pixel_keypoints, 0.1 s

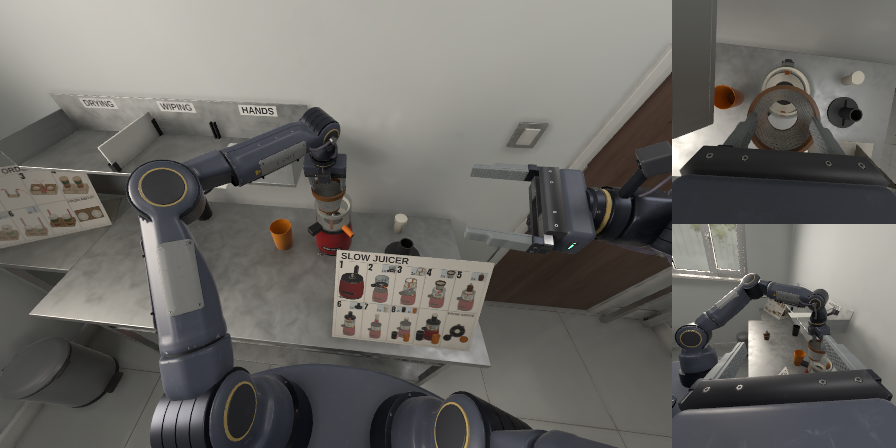R 213 -36 367, -92 -16 36, 33 -82 47, 110. L -23 -115 730, 5 41 91, 100 5 -8, 75. Base. Head 6 48. Camera 1598, 0 -66 -75

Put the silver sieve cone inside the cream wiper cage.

R741480500637517499642417500 L492397561512435550480433554 B500500500
